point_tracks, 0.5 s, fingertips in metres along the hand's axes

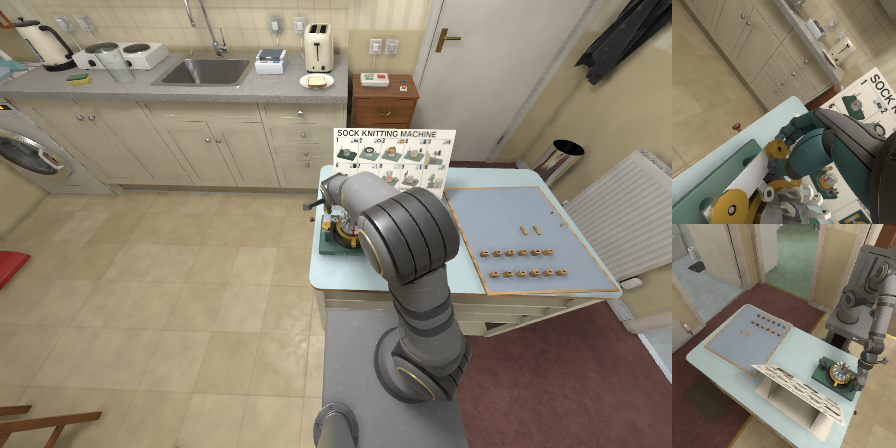R -26 -54 749, 0 60 80, -13 -79 59, 20, tips 11 24 104, 20 58 105, 5 56 105. Base. Camera 699, 0 -59 -81
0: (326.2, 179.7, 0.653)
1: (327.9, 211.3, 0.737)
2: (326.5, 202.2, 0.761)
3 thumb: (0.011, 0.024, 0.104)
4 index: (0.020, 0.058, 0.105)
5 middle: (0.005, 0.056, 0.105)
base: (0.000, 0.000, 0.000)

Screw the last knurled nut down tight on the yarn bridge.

0: (324.7, 179.4, 0.651)
1: (322.9, 207.7, 0.744)
2: (329.5, 204.4, 0.753)
3 thumb: (0.016, 0.035, 0.101)
4 index: (0.019, 0.051, 0.103)
5 middle: (0.005, 0.051, 0.104)
